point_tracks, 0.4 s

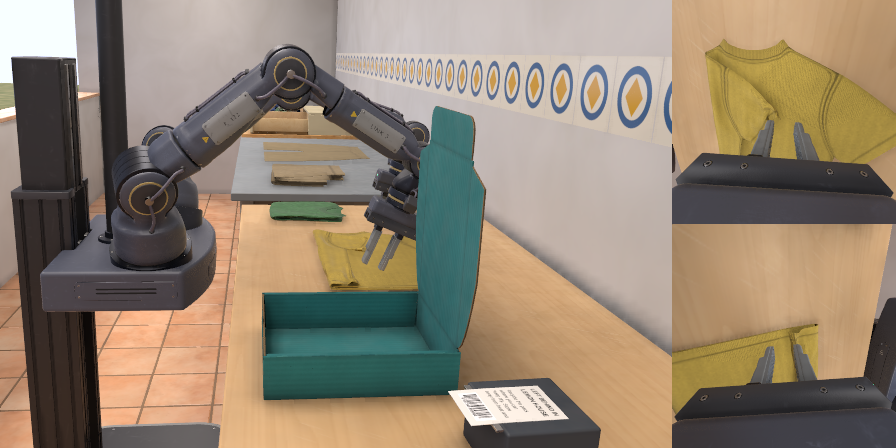R 79 74 1339, -41 90 18, -91 -37 -21, 27. L 122 -6 1643, -30 93 20, 95 27 18, 28. Base. Camera 458, 3 -97 -25
0: (398.9, 206.4, 1.317)
1: (384.0, 263.8, 1.344)
2: (363.5, 255.6, 1.334)
10: (399.6, 174.8, 1.619)
11: (393.1, 223.0, 1.647)
12: (375.1, 217.9, 1.639)
base: (0.000, 0.000, 0.000)

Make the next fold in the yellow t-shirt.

0: (406.0, 190.3, 1.311)
1: (403.9, 249.5, 1.341)
2: (380.5, 245.4, 1.333)
10: (399.3, 163.3, 1.611)
11: (400.7, 212.0, 1.643)
12: (380.8, 209.5, 1.635)
